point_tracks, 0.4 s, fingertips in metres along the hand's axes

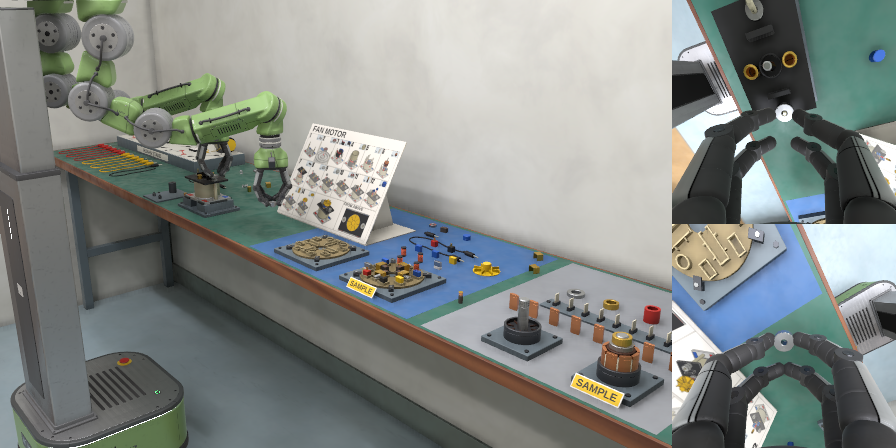R -176 -68 1967, 1 95 30, -99 5 -14, 17, tips 18 -16 147, 18 16 146, -18 6 143, -18 -6 143. L -374 -164 2191, 1 95 31, 93 -12 34, 17, tips 18 16 147, 18 -17 147, -18 -16 147, -18 16 147. Base. Camera 641, -2 -95 -30
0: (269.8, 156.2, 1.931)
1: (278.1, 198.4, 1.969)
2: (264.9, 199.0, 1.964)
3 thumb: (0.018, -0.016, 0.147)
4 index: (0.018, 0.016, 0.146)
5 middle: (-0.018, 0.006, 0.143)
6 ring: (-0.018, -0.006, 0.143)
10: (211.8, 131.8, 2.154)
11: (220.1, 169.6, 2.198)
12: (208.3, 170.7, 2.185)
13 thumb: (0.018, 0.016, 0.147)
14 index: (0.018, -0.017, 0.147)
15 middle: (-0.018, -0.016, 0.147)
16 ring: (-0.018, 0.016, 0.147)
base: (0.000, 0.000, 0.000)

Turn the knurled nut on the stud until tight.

0: (269.8, 156.3, 1.931)
1: (275.3, 198.5, 1.968)
2: (267.5, 198.9, 1.965)
3 thumb: (0.019, -0.004, 0.142)
4 index: (0.017, -0.002, 0.139)
5 middle: (-0.018, 0.000, 0.140)
6 ring: (-0.018, -0.001, 0.140)
10: (216.0, 131.1, 2.167)
11: (220.3, 168.1, 2.219)
12: (216.2, 170.5, 2.188)
13 thumb: (0.018, 0.014, 0.147)
14 index: (0.018, -0.014, 0.147)
15 middle: (-0.018, -0.014, 0.147)
16 ring: (-0.018, 0.014, 0.147)
